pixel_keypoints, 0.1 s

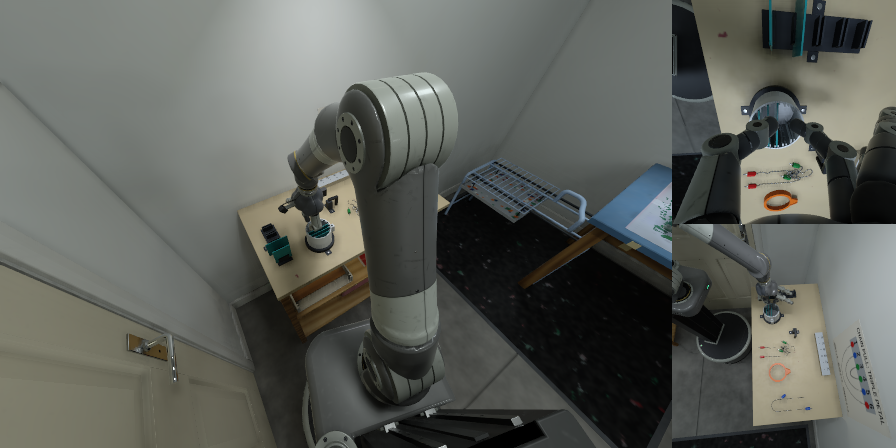R -98 -8 834, -6 55 83, -51 -73 45, 14, tips 0 -20 176, 30 122 159, 0 18 178, -30 119 162. Camera 777, 0 -64 -77

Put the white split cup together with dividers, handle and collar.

R457470482462506481457493487t500499500i500502498m500500500r500504497
